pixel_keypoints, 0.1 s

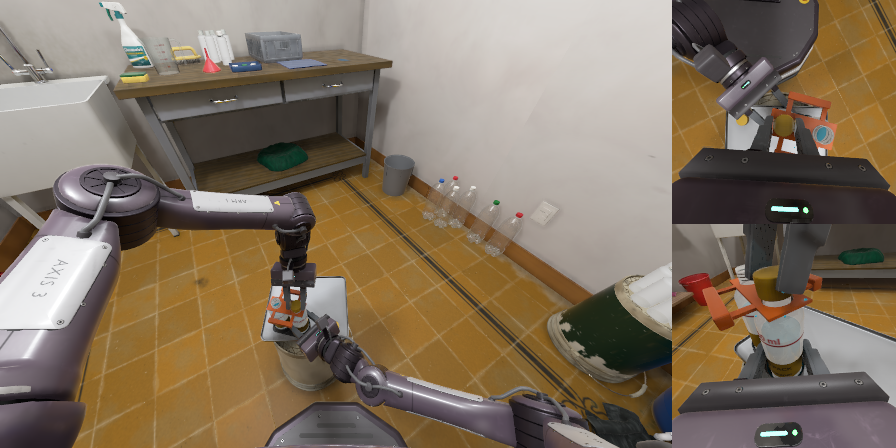R -110 294 685, -66 -17 73, 70 -49 52, 49. L -111 222 619, -2 94 34, -100 -3 3, 30. Base. Camera 1149, 0 -72 -69

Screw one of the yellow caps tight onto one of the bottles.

R487674499455652503471632496 L462562500452616508466622497 B500500500
